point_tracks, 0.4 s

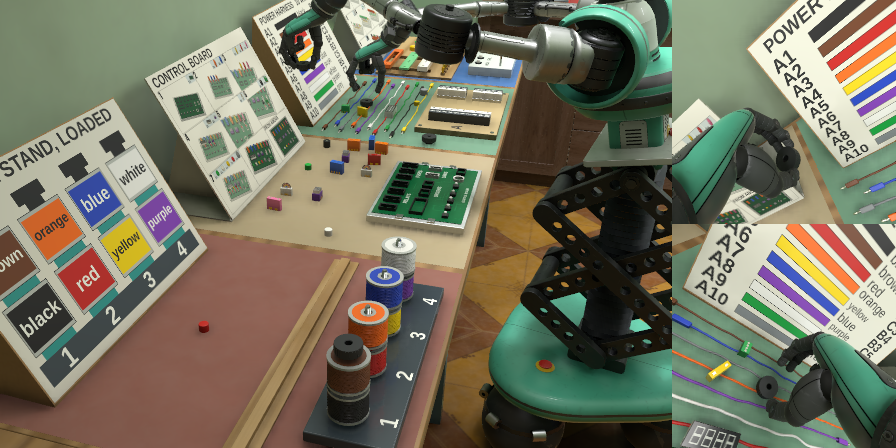R 83 -367 1926, 0 88 48, -93 -18 33, 47, tips 15 16 124, 23 77 125, 6 77 125, -10 40 66, -21 39 60. L -78 -381 1700, 1 88 47, 96 12 -25, 26, tips 15 -25 124, 25 -65 125, 7 -67 125, -10 -43 56, -22 -41 51. Base. Camera 1436, 0 -88 -47
0: (366.9, 41.3, 1.869)
1: (377.6, 87.6, 1.915)
2: (354.2, 84.6, 1.937)
3: (0.015, 0.016, 0.124)
4: (0.023, 0.077, 0.125)
5: (0.006, 0.077, 0.125)
6: (-0.010, 0.040, 0.066)
7: (-0.021, 0.039, 0.060)
10: (300.3, 10.1, 1.643)
11: (311.4, 62.6, 1.694)
12: (292.9, 61.3, 1.706)
13: (0.015, -0.025, 0.124)
14: (0.025, -0.065, 0.125)
15: (0.007, -0.067, 0.125)
16: (-0.010, -0.043, 0.056)
17: (-0.022, -0.041, 0.051)
base: (0.000, 0.000, 0.000)

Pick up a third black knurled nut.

0: (366.7, 54.9, 1.886)
1: (374.9, 100.1, 1.934)
2: (356.3, 97.6, 1.952)
3: (0.015, 0.022, 0.124)
4: (0.023, 0.069, 0.125)
5: (0.006, 0.069, 0.125)
7: (-0.021, 0.039, 0.059)
10: (300.3, 10.1, 1.643)
11: (308.4, 62.3, 1.696)
12: (295.8, 61.4, 1.704)
13: (0.016, -0.038, 0.121)
14: (0.023, -0.057, 0.123)
15: (0.006, -0.060, 0.123)
16: (-0.010, -0.044, 0.055)
17: (-0.021, -0.041, 0.052)
